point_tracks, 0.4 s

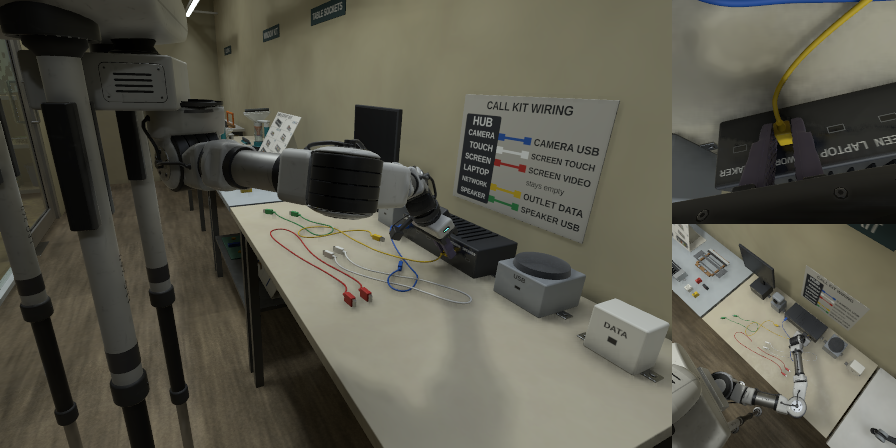R 276 67 946, 51 69 51, -41 -33 85, 16. Base. Camera 425, 2 -94 -34
0: (427.4, 216.3, 0.884)
1: (451.1, 252.9, 0.930)
2: (441.5, 247.2, 0.961)
base: (0.000, 0.000, 0.000)

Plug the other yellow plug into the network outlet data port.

0: (426.5, 216.3, 0.884)
1: (452.0, 253.8, 0.925)
2: (439.3, 246.3, 0.966)
